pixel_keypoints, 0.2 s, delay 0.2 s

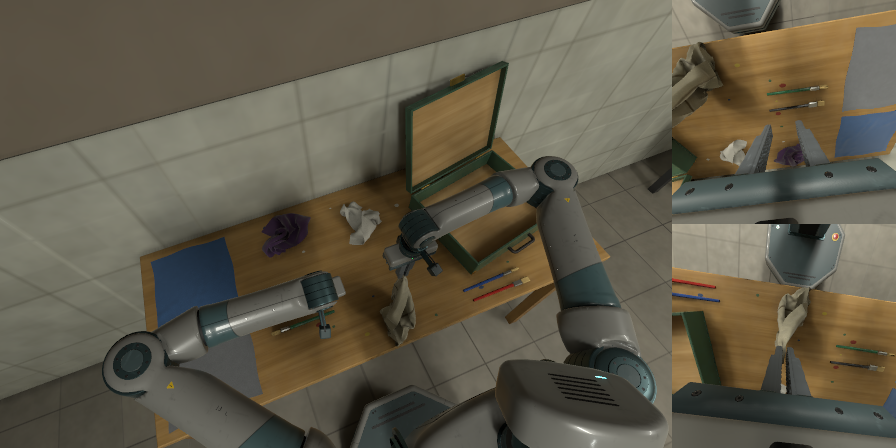R 190 139 1024, 2 50 87, -93 32 -16, 8. L -57 203 976, -8 25 96, -93 32 -16, 44. Base. Camera 1168, -4 -54 -84

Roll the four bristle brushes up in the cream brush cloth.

R574532607572558593566561595 L484599519474619512494606512 B500500500
